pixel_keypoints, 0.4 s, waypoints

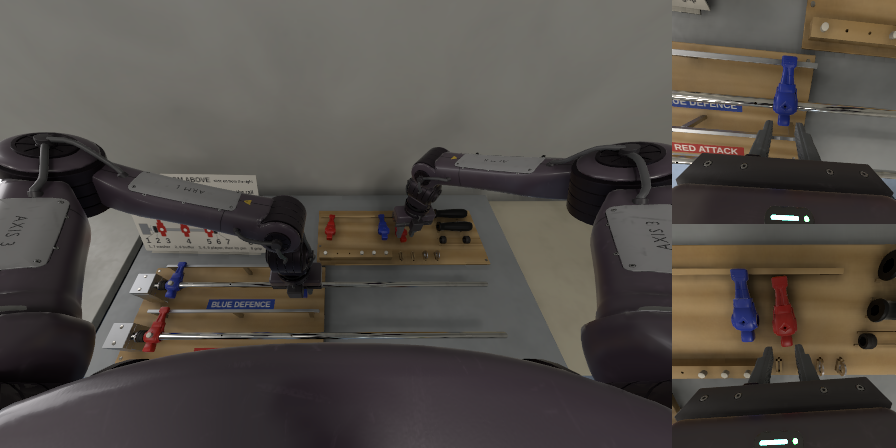R 230 31 765, 0 59 81, 100 -7 5, 31. L -88 170 600, 0 55 83, 100 0 0, 31. Base. Head 0 56. Camera 711, 0 -56 -83

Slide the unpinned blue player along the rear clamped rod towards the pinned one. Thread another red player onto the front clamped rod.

R575490551558522544573520545 L461580560 B500500500 E500500
